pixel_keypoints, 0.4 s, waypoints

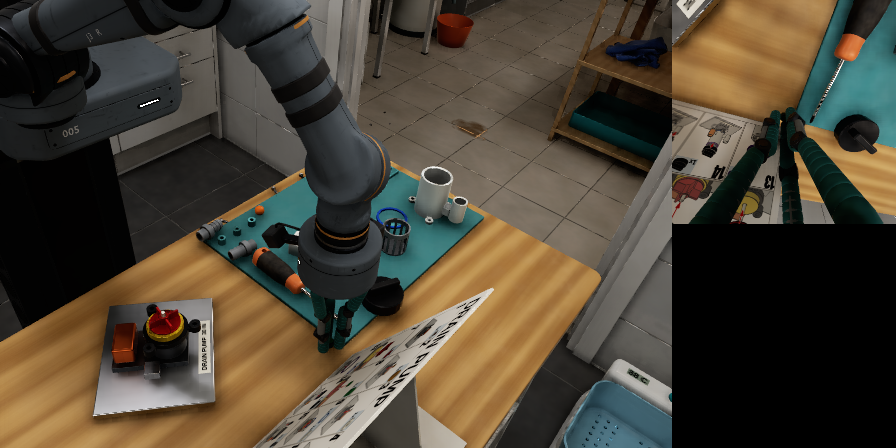R -8 162 790, -7 75 66, -32 -64 70, 11. Base. Camera 672, 8 -75 -65

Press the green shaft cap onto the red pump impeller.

R457534437461640447449622439 B500500500
